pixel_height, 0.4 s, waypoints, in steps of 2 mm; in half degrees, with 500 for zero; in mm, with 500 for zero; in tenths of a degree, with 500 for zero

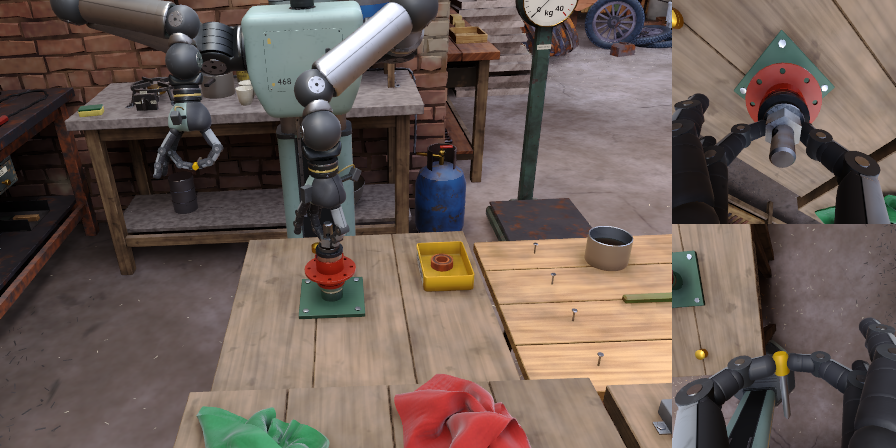R -339 503 1222, 1 96 -28, -100 1 0, 7, tips 0 -16 128, 23 78 145, 0 9 131, -23 78 145. L -46 607 1071, 0 100 1, 62 0 -78, 24, tips 0 21 144, 23 -78 145, 0 -21 146, -23 -78 145. Base. Camera 1544, -2 47 88, 100 5 0

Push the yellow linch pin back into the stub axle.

R194168520500500500493t500507497i500501500m500483488r500501500 L328236469499597501485t500463477i500500500m500554460r500500500 B500500500
